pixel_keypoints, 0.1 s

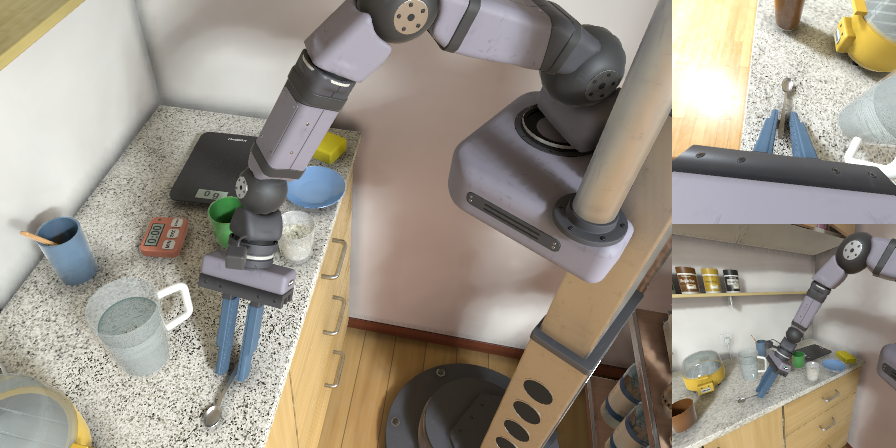R -153 214 830, -18 96 20, -95 -23 22, 22. Camera 764, 0 -69 -72

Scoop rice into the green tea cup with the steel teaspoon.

R409600500403715503392709497
